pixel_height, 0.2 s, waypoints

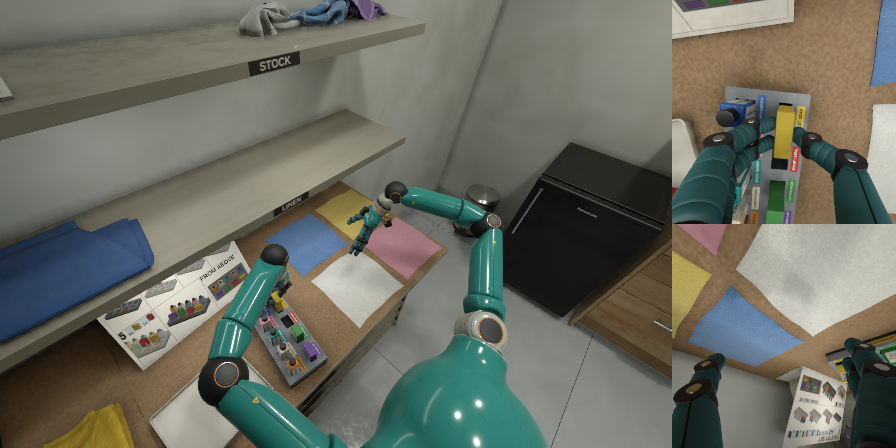R 97 790 748, -53 85 -4, 8 0 -100, 126, tips 0 -75 146, 12 74 147, -12 74 147. L -154 851 524, -9 99 11, 76 0 64, 14, tips 0 15 145, 12 -15 147, -12 -16 146. Base. Camera 949, 3 70 71, 100 -5 0

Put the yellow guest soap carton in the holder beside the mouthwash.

R351235158 L275297092500500500486t500492497i500507498m500506498 B500500500
